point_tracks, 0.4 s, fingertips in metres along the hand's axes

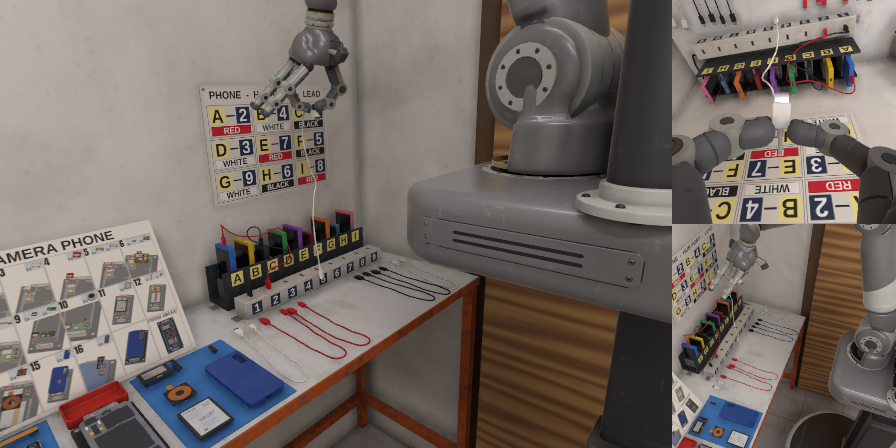R -55 -259 946, -11 86 50, -84 18 -50, 9, tips 0 -20 157, 30 126 156, 0 13 159, -30 124 158. Base. Camera 1267, -4 -96 -27
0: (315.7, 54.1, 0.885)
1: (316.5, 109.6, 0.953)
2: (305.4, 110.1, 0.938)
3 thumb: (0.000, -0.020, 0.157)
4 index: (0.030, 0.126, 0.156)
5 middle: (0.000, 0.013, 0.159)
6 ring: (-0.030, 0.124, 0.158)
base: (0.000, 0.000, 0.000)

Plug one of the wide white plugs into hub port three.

0: (315.6, 53.9, 0.885)
1: (314.7, 109.5, 0.950)
2: (307.1, 109.9, 0.940)
3 thumb: (0.000, -0.017, 0.156)
5 middle: (0.000, 0.009, 0.157)
6 ring: (-0.030, 0.125, 0.156)
